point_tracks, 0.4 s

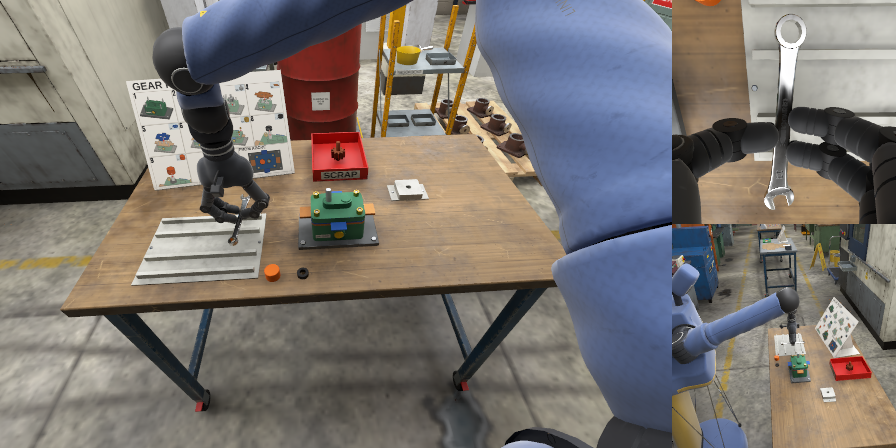R -229 -18 741, 1 69 72, -100 1 0, 6, tips 0 -16 158, 15 13 160, -15 13 160. Base. Head -12 45. Camera 587, 0 -71 -71
0: (226.0, 175.2, 0.654)
1: (244.5, 215.6, 0.741)
2: (233.6, 215.6, 0.741)
3: (0.000, -0.016, 0.158)
4: (0.015, 0.013, 0.160)
5: (-0.015, 0.013, 0.160)
base: (0.000, 0.000, 0.000)
head: (-0.213, 0.779)

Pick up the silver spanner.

0: (220.7, 196.9, 0.679)
1: (237.4, 233.5, 0.766)
2: (229.2, 233.9, 0.765)
3: (0.000, -0.013, 0.157)
4: (0.015, 0.010, 0.158)
5: (-0.015, 0.011, 0.158)
